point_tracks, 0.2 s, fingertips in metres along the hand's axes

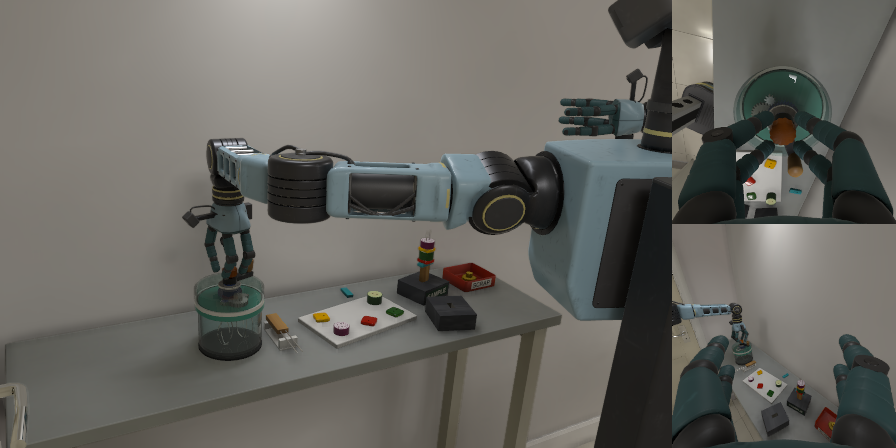R 464 -215 1217, -96 -6 27, 28 -32 91, 112, tips 19 -66 131, 19 66 131, -19 66 131, -19 -66 131. L -209 83 1192, -5 94 33, -63 -29 72, 21, tips 18 19 131, 19 -18 131, -19 -18 131, -19 18 131. Base. Camera 648, 5 -94 -33
0: (633.1, 116.3, 1.185)
1: (569.9, 121.0, 1.158)
2: (565.3, 110.2, 1.277)
3 thumb: (0.019, -0.066, 0.131)
4 index: (0.019, 0.066, 0.131)
5 middle: (-0.019, 0.066, 0.131)
6 ring: (-0.019, -0.066, 0.131)
10: (227.5, 207.4, 1.152)
11: (223.0, 262.3, 1.206)
12: (233.5, 269.3, 1.177)
13 thumb: (0.018, 0.019, 0.131)
14 index: (0.019, -0.018, 0.131)
15 middle: (-0.019, -0.018, 0.131)
16 ring: (-0.019, 0.018, 0.131)
base: (0.000, 0.000, 0.000)

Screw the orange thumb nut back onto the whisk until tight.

0: (633.1, 116.4, 1.185)
1: (569.9, 121.0, 1.158)
2: (565.3, 110.2, 1.277)
10: (227.8, 207.4, 1.152)
11: (218.7, 264.2, 1.196)
12: (237.8, 267.4, 1.187)
15 middle: (-0.019, -0.019, 0.131)
16 ring: (-0.019, 0.019, 0.132)
